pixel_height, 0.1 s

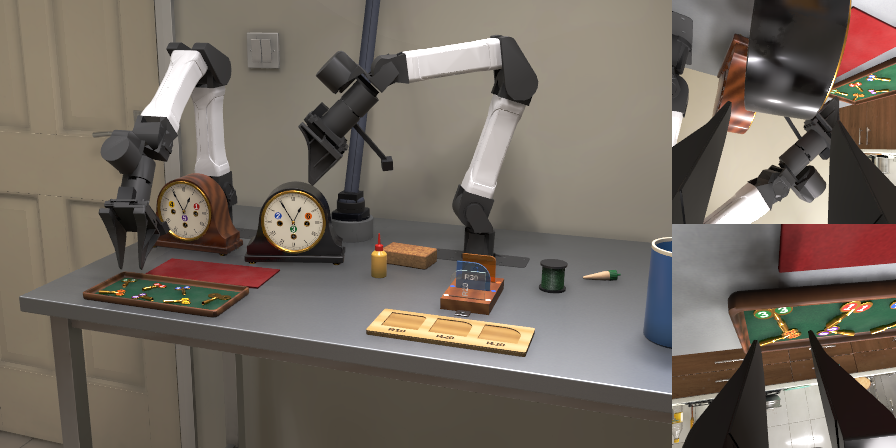R -386 473 1476, -6 75 -66, 100 -1 -10, 36. L -41 337 1609, -70 72 4, -7 -1 -100, 75. Camera 512, 0 26 97, 100 1 0

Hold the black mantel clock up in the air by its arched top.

R130262038499500501500 L314176174500501500500
